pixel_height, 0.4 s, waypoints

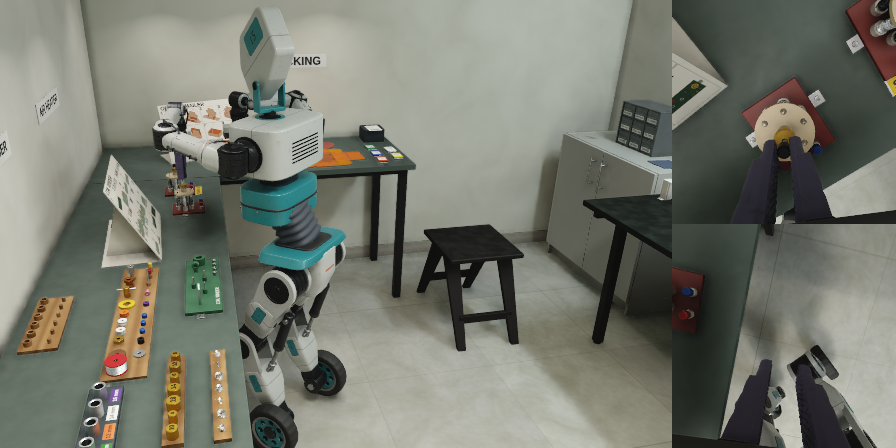R -363 717 2257, 0 100 0, 96 0 29, 26. L -599 753 2233, 0 100 0, 22 0 97, 13. Base. Camera 899, 0 39 92, 100 -1 0

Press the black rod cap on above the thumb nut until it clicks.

R241165182500500500500 L182178131500501500487 B500500501
